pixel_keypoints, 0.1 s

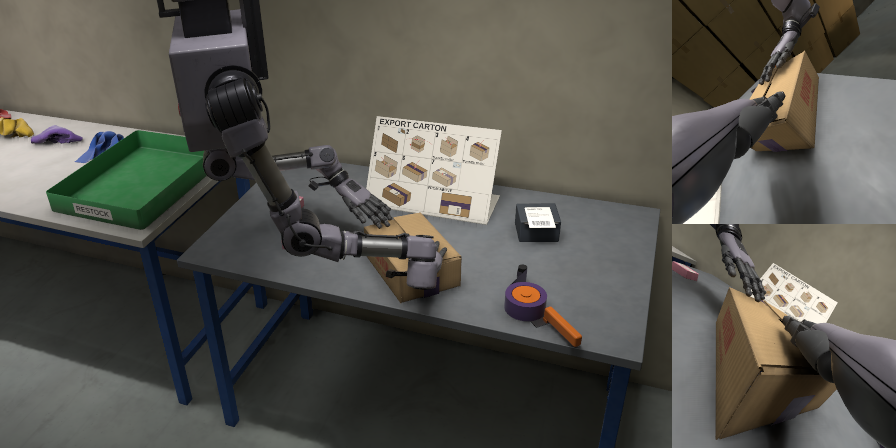R 229 141 1997, 4 54 84, 23 -82 52, 28, tips 56 104 75, 30 140 100, 5 153 101, -20 145 97, -44 123 84. L 70 1 2192, 17 87 46, -76 -17 62, 26, tips 55 -104 74, 30 -140 100, 5 -150 106, -20 -142 98, -45 -123 84. Base. Camera 2043, -7 -84 -54

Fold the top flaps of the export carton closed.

R588519490583563491585545489t500500500i499494506m500499501r500499501l500499501 L514427488516478487525482490t499500500i500499498m500511510r500501502l500500500 B500500500
